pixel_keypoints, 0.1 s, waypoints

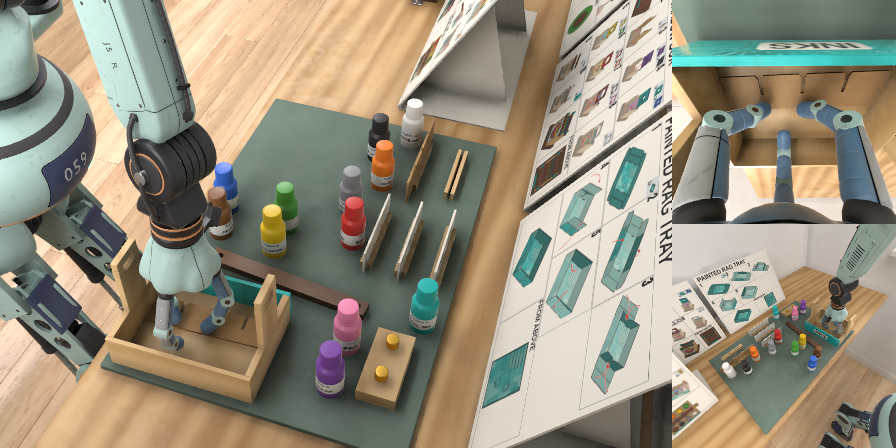R -192 130 966, -6 80 60, 67 48 -57, 35, tips 0 -25 147, 22 12 146, -22 13 146. Base. Camera 821, 2 -70 -72

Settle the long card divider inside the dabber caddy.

R343543501337635501362672497t500499499i501500500m500500500 B500500500
